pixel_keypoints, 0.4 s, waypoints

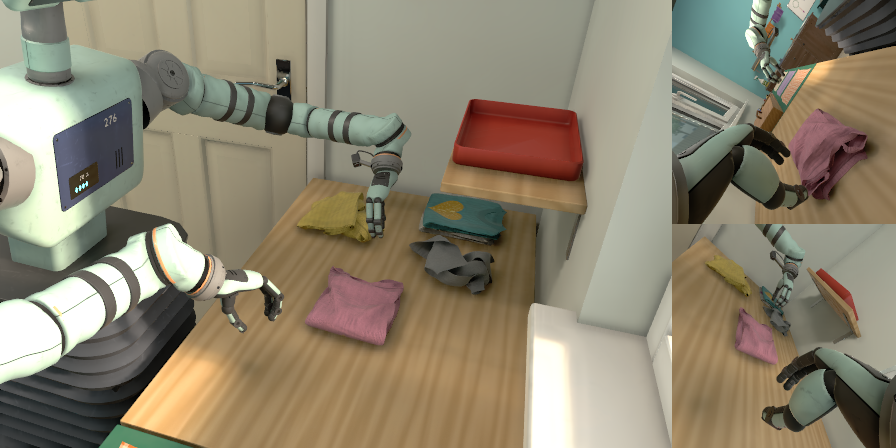R -125 146 871, 17 83 52, 83 -41 37, 33, tips 12 17 104, 18 63 105, 3 63 105. L 87 9 1145, 9 96 28, 29 -30 91, 39, tips 13 -13 104, 18 -66 105, 3 -65 105. Base. Camera 723, 2 -85 -52

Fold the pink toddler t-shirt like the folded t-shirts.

R398546500403653498435626501t500501500i500500500m500500500 L536434496541512501534528496t500503500i500498500m500497500 B500500500
